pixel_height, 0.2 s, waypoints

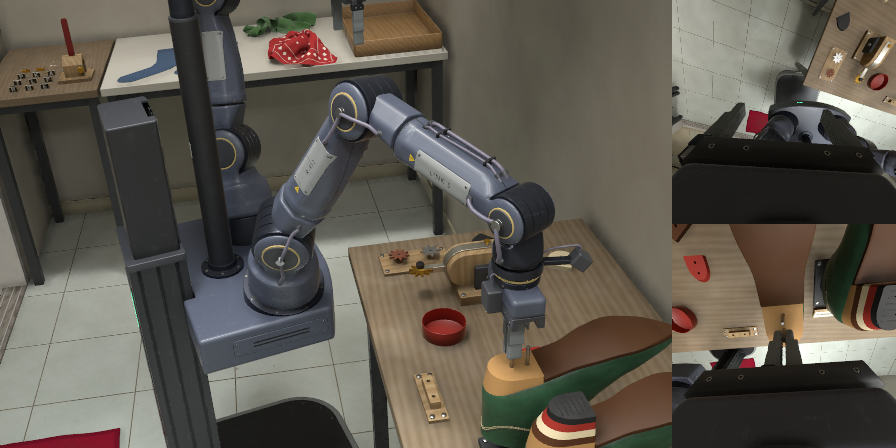R 205 765 935, 0 100 0, 13 0 -99, 4. L -9 526 1723, 0 100 0, 35 0 -94, 110. Base. Camera 990, -3 50 86, 100 7 0

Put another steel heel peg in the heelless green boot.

R511349221500500500496 L347030465500500500500 B500500500
